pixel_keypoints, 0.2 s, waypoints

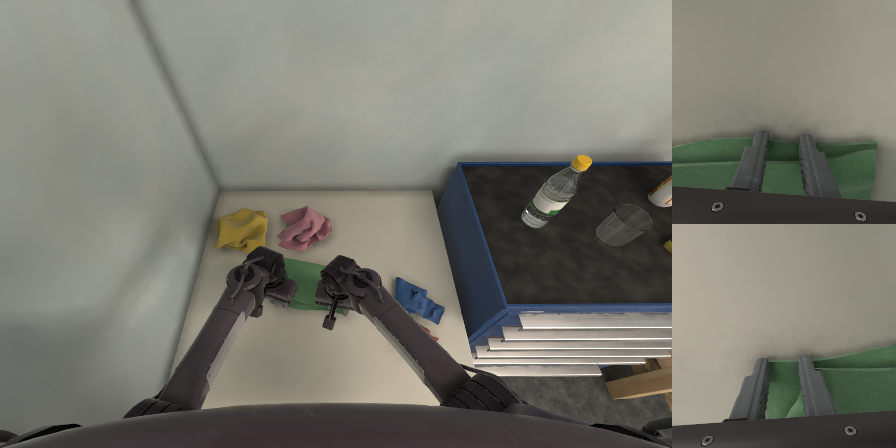R 8 233 848, 0 59 81, -98 -14 11, 25. L -157 212 864, -1 59 80, -94 -28 20, 26. Base. Head 0 54. Camera 1643, 0 -58 -81

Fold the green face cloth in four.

R502600501508629502495626501 L436584500435609500450618501 B500500500
